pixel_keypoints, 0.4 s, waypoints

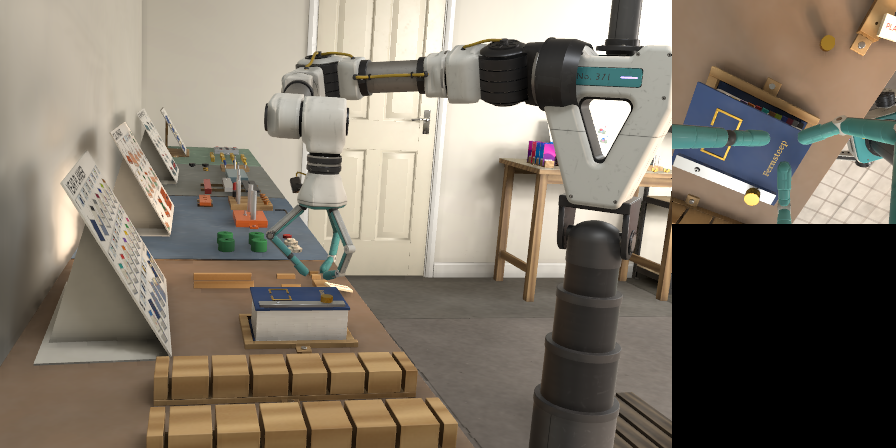R -32 111 1260, -5 98 19, 99 3 14, 34, tips 0 -23 167, 21 11 168, -20 12 167. Base. Camera 1222, 6 -98 -19

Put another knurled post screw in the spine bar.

R478490547463588534487581558t500500500i500500500m500500500 B500500500
